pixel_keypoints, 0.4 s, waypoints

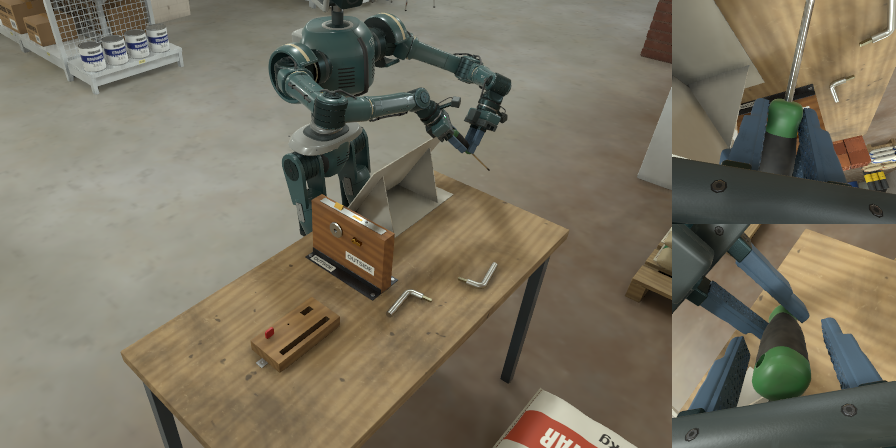R 383 -252 1710, 71 52 47, 1 66 -75, 61. L 414 -236 1728, -40 90 17, 34 32 -89, 26. Base. Camera 1131, 0 -80 -60

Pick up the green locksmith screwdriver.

R598342500621372489623381511 L647332500633387507628385493 B500500500
